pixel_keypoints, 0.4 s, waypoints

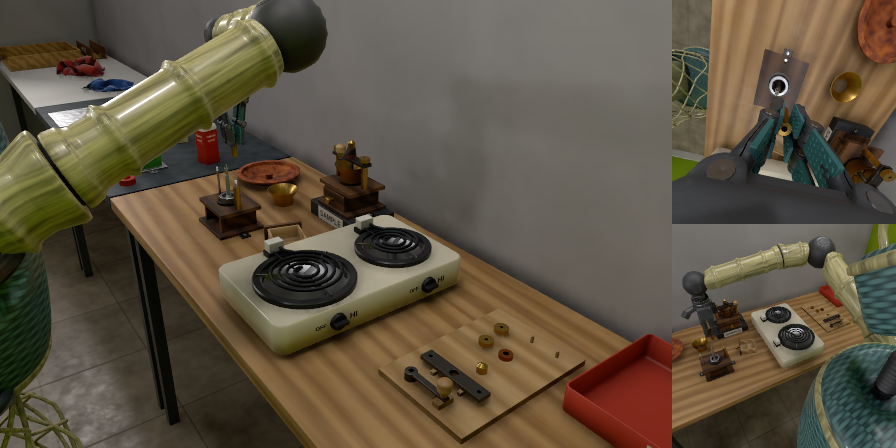R -245 -208 1405, 0 90 44, 83 -25 50, 11. Base. Camera 667, -1 -90 -44

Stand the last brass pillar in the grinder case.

R373304539376378541383375536 B501500500
